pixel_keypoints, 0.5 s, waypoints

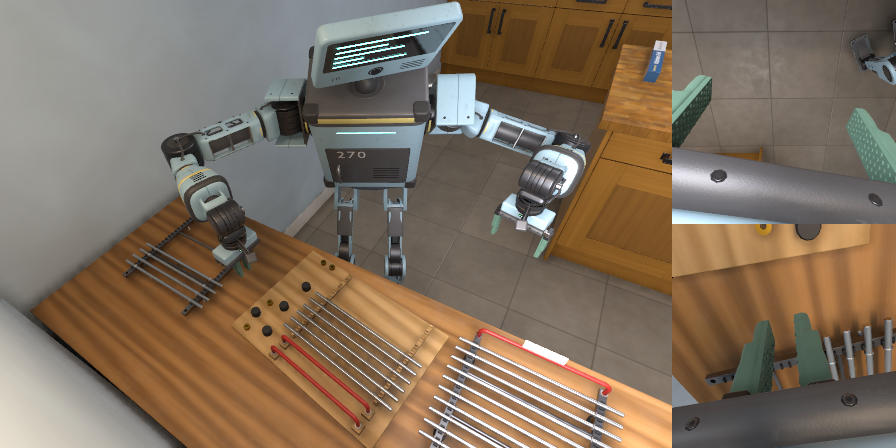R -257 125 1047, 1 67 74, -59 60 -53, 18. L 475 43 994, 8 69 72, -69 -48 54, 110. Base. Camera 1754, -8 -70 -71

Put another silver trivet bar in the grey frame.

R467558422474590431464605430 L691474500655505500701542500 B500500500
